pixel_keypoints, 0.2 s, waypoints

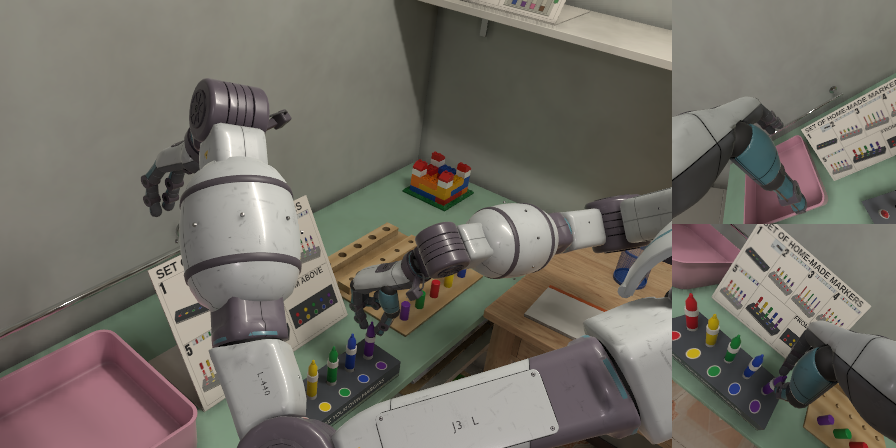R 72 203 1400, -5 83 55, -84 -34 43, 5, tips 21 39 152, 24 73 155, 9 56 79. L -224 -7 1074, -5 84 54, 77 38 -52, 119, tips 22 14 152, 30 -130 154, 6 -130 154. Base. Camera 1050, 6 -84 -54

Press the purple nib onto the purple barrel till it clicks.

R540569495543644494527633498t500490500i498513499m500501504 L352389500 B500500500
